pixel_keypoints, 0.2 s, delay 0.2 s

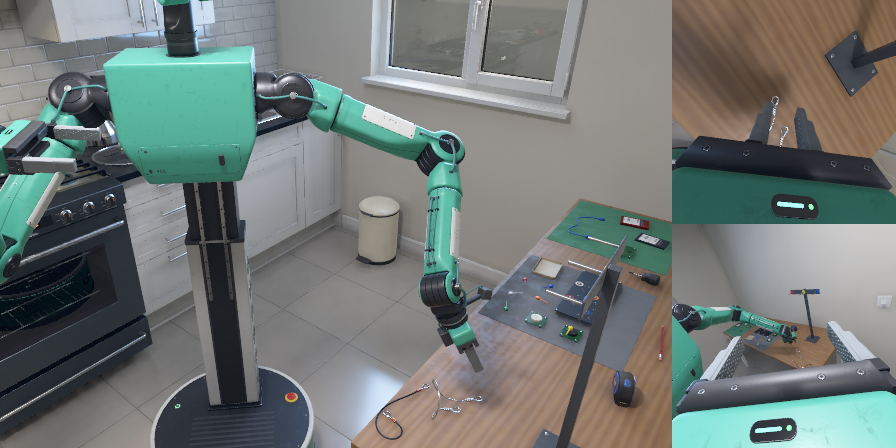R -419 -123 862, 99 3 10, 6 54 -84, 110. L 323 319 1217, 45 84 30, 5 31 -95, 30. Camera 1769, 0 -88 -47

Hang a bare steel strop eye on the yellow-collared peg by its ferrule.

R170383500259364500232413499 L618689507635752526628729522
